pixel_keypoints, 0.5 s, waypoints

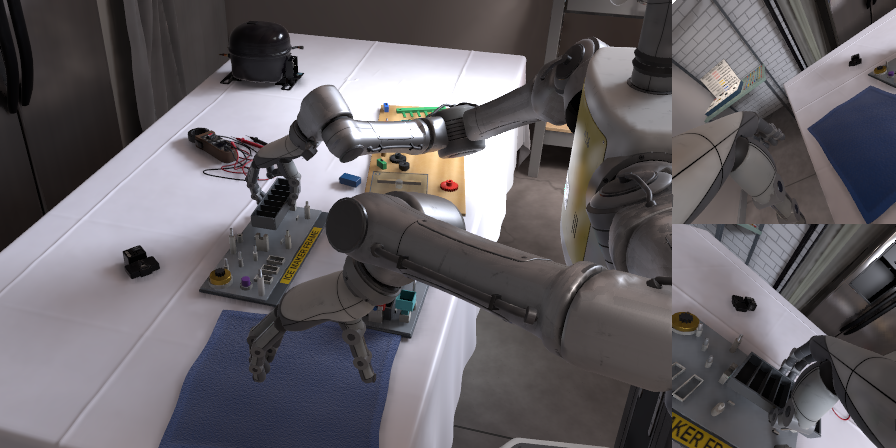R -122 -52 1538, 2 81 58, -95 -15 26, 47, tips 13 19 134, 26 82 135, 7 82 135, -11 47 60. L -22 163 889, 1 84 54, 99 8 -13, 104, tips 9 10 133, 25 -112 135, 6 -113 135, -11 -113 131. Base. Camera 875, -1 -84 -54

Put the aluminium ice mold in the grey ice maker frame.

R435392502451470503427464501t499524495i499488498m499489497r500499500 L478583501532712500429697500 B500500500
